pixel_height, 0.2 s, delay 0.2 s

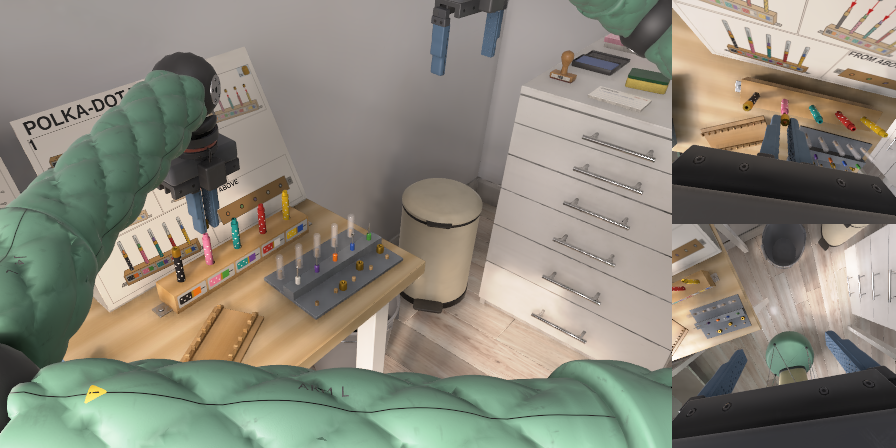R 199 312 866, 0 100 0, 76 0 65, 110. L -190 500 694, 0 100 -1, 68 0 74, 12. Camera 620, 0 59 81, 100 -1 0

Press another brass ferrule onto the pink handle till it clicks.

R463056308500500500500 L206225109501500500489
